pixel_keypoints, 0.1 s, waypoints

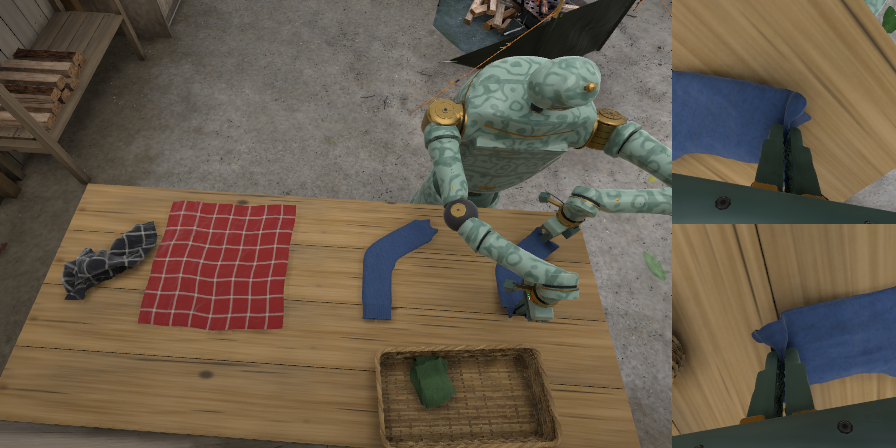R 523 241 1082, -1 48 88, 6 -88 48, 5. L 656 41 1190, -1 48 88, 88 -40 24, 4. Base. Camera 1900, 1 -48 -88

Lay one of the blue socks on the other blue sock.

R701605498682634496680616500 L727489498711514499703520498 B500500500
